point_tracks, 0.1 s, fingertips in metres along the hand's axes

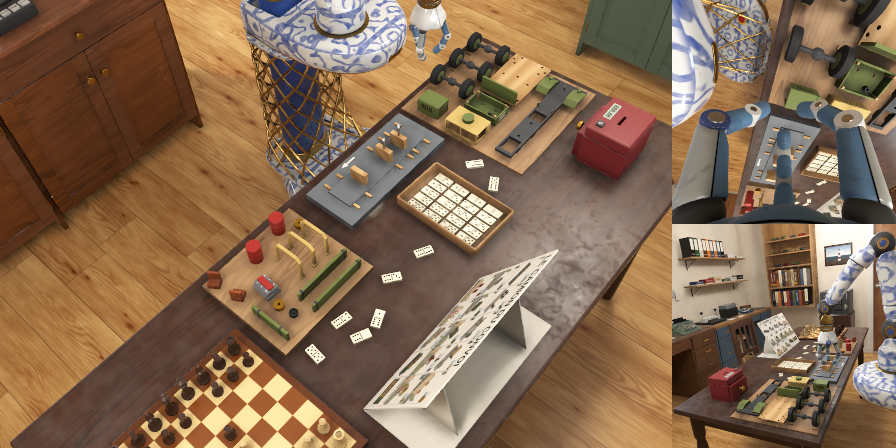R 242 -468 1848, 6 60 80, 59 63 -51, 35, tips 0 -26 146, 22 13 146, -22 13 146. Base. Camera 1398, -6 -59 -80
0: (427.5, 11.1, 1.752)
1: (418.6, 43.6, 1.862)
2: (432.0, 53.9, 1.834)
3 thumb: (0.000, -0.026, 0.146)
4 index: (0.022, 0.013, 0.146)
5 middle: (-0.022, 0.013, 0.146)
base: (0.000, 0.000, 0.000)

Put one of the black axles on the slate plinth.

0: (431.7, 14.0, 1.777)
1: (423.1, 45.2, 1.889)
2: (435.5, 56.9, 1.858)
3 thumb: (0.000, -0.027, 0.146)
4 index: (0.024, 0.014, 0.146)
5 middle: (-0.024, 0.014, 0.146)
